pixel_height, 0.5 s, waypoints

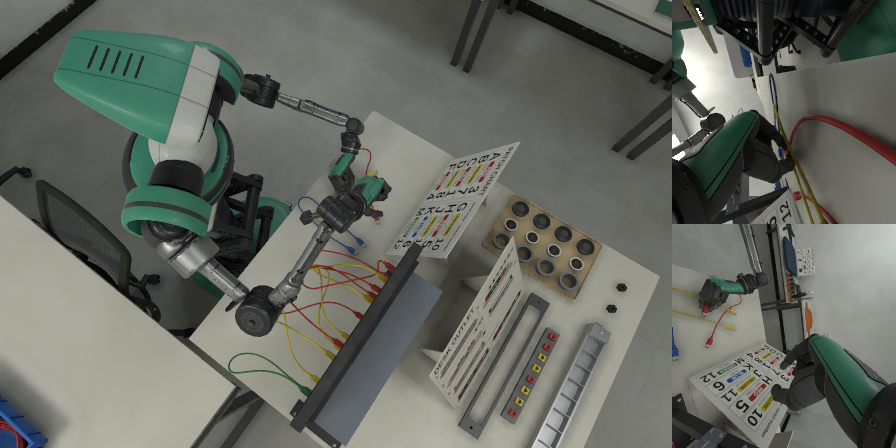R 105 970 424, 57 82 -5, 9 0 100, 16, tips 15 25 124, 15 69 126, 6 44 74, -10 40 66, -22 39 59. L 36 1293 604, 38 58 -72, 89 -1 46, 4, tips 15 -32 124, 16 -57 125, 6 -45 63, -10 -43 56, -22 -42 51. Base. Camera 1310, 0 93 36, 100 0 0

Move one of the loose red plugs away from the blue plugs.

R378204340500500500500t500499500i500500500m500500500r500500500l500501500 L347193015500500500503t500503500i500497501m500500500r500500500l501501501 B500500501
